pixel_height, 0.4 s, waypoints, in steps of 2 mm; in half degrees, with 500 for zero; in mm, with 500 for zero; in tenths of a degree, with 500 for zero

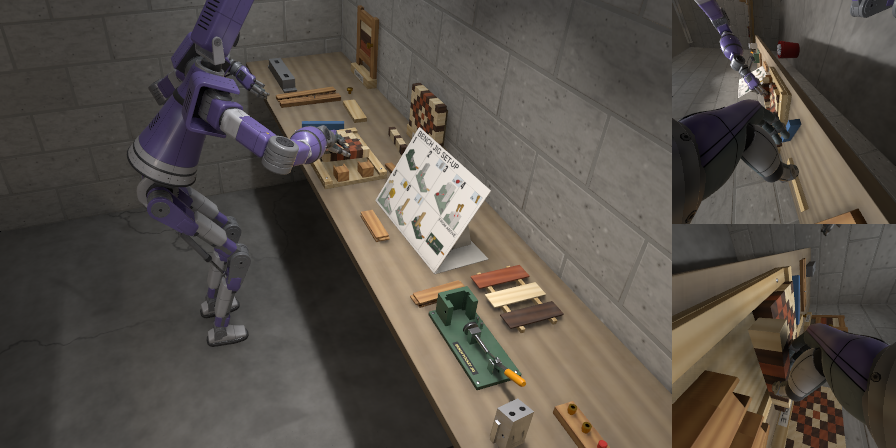R 40 1069 1911, 72 65 24, -32 0 95, 21, tips 15 29 124, 24 65 125, 6 65 125, -10 42 56. L -311 1022 2347, 74 62 26, -33 0 94, 44, tips 15 -17 124, 24 -76 125, 6 -76 126, -10 -40 66. Base. Camera 1966, 0 59 81, 100 0 0

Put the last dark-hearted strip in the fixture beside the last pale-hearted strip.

R346154441501499501485t501513496i499493498m500493497r500500500 L263092472500500500499t500500500i500500500r500501500 B500500500
